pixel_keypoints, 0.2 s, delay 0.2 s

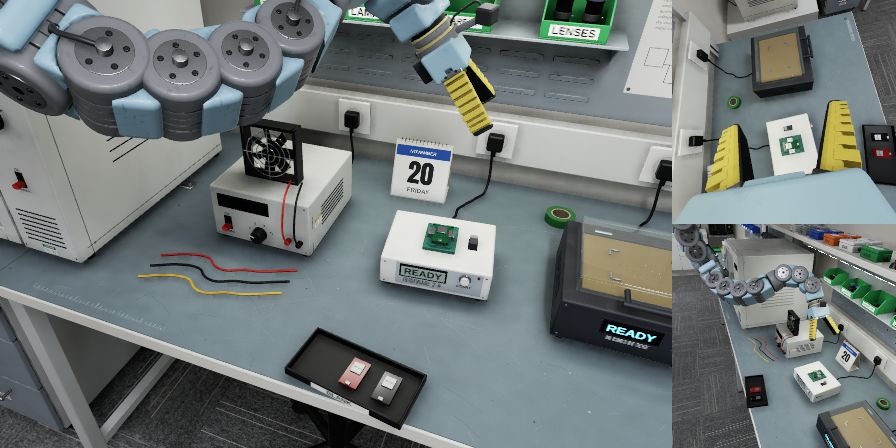R 232 -168 797, 61 73 31, -27 56 -78, 92. Base. Camera 672, 0 -81 -58

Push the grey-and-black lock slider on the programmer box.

R603277529646347526642393529
